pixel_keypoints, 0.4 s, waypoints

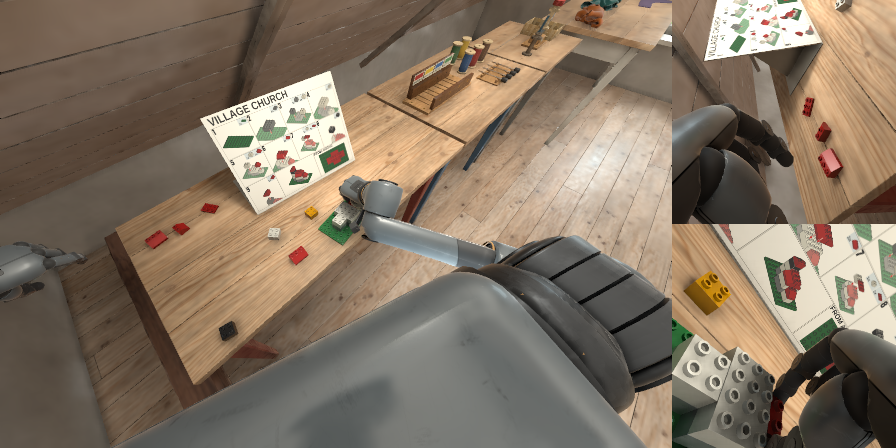R 57 -70 706, 17 26 95, -65 -70 31, 14, tips 15 25 123, 25 64 124, 6 45 64, -14 43 57. L -550 93 439, -39 16 91, -60 71 -38, 37, tips 17 -10 124, 27 -83 125, 6 -44 75, -13 -40 67. Camera 603, 0 -54 -84

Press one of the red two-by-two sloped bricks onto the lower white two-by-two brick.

R513441503522472499513458504t500499500i500502500m500500500r500500500 L206554589247567589276531574t500507500i501493500m500500499r500500500
